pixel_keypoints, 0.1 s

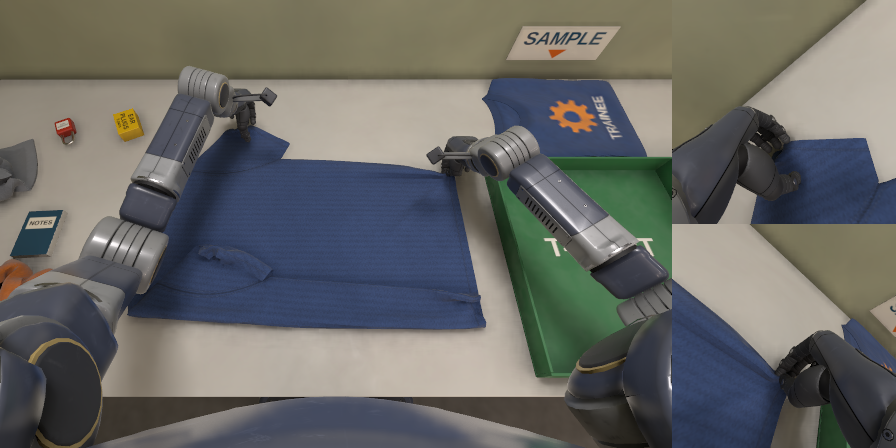R 258 -115 762, 0 47 88, 0 -88 47, 0, tips 12 51 119, 20 57 125, 3 57 126, -12 51 122, -27 53 109. L -212 -233 804, 0 47 88, 0 88 -47, 41, tips 15 -19 124, 21 -75 125, 4 -75 125, -12 -76 121, -28 -77 110. Base. Head 0 62. Camera 637, 0 -47 -88

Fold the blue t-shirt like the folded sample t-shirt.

R628370500t508524484i500478490m501486493r500500500l500500500 L402300510412376507416344511t500501500i500500500m500500500r500500500l500500500 B500500500
